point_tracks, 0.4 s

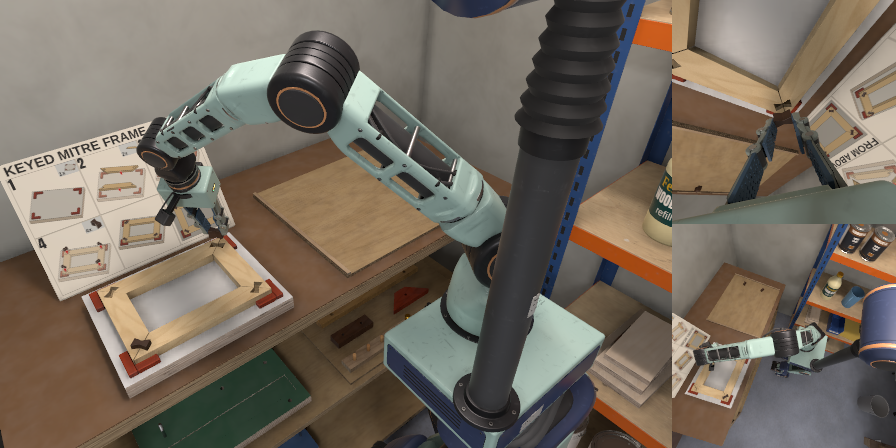R -266 3 1052, 8 49 87, -99 -5 12, 29. Base. Camera 732, -4 -80 -60
0: (194.3, 194.7, 0.948)
1: (223.4, 225.0, 1.049)
2: (201.9, 223.9, 1.055)
base: (0.000, 0.000, 0.000)

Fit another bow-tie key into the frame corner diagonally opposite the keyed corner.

0: (192.6, 195.8, 0.948)
1: (219.7, 226.0, 1.050)
2: (202.4, 225.0, 1.054)
